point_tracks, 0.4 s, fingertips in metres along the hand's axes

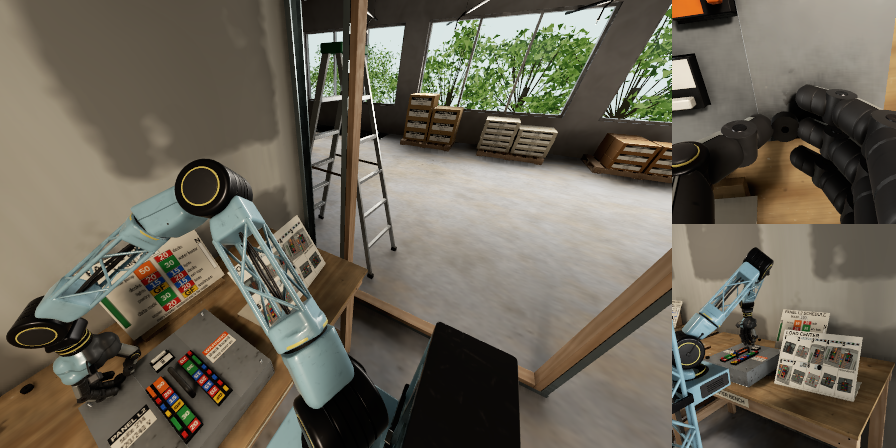R -626 437 643, 0 82 57, -67 42 -61, 20, tips 0 -22 175, 30 18 177, 0 21 178, -30 18 177. Base. Camera 837, 0 -83 -56
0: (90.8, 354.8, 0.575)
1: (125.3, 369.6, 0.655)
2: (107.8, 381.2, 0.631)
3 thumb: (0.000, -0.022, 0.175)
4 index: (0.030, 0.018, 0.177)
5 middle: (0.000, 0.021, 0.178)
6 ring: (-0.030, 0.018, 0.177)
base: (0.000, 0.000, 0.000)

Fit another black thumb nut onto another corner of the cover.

0: (80.3, 354.6, 0.555)
1: (113.0, 372.2, 0.631)
2: (102.7, 379.8, 0.615)
3 thumb: (0.000, -0.003, 0.167)
4 index: (0.030, 0.009, 0.174)
5 middle: (0.000, 0.005, 0.172)
6 ring: (-0.030, 0.008, 0.174)
